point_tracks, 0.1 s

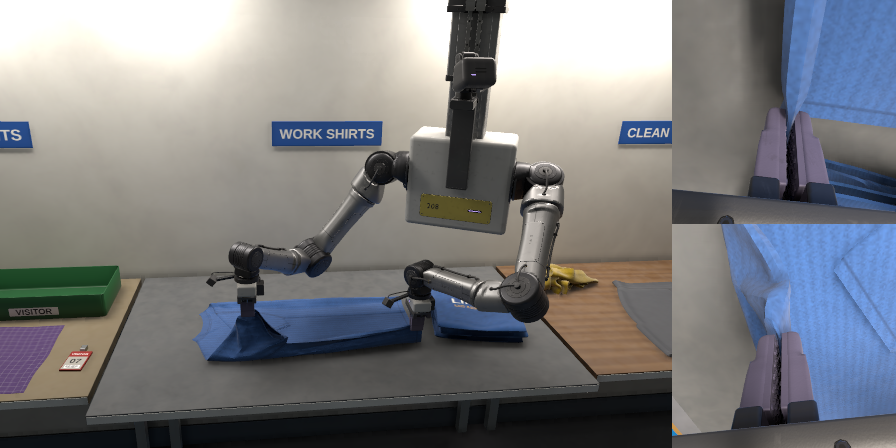R -255 252 1608, -3 94 35, -13 -35 93, 3. L 244 308 1697, -2 94 35, -13 -35 93, 4. Base. Camera 944, 2 -94 -35
0: (245.6, 272.7, 1.566)
1: (246.5, 312.4, 1.598)
2: (246.7, 308.5, 1.619)
10: (418.1, 289.1, 1.654)
11: (414.4, 322.4, 1.708)
12: (416.4, 326.4, 1.686)
base: (0.000, 0.000, 0.000)

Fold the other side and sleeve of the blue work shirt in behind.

0: (245.7, 269.1, 1.589)
1: (246.6, 308.3, 1.620)
2: (246.8, 304.4, 1.641)
10: (417.4, 288.0, 1.661)
11: (413.7, 321.2, 1.714)
12: (415.7, 325.2, 1.692)
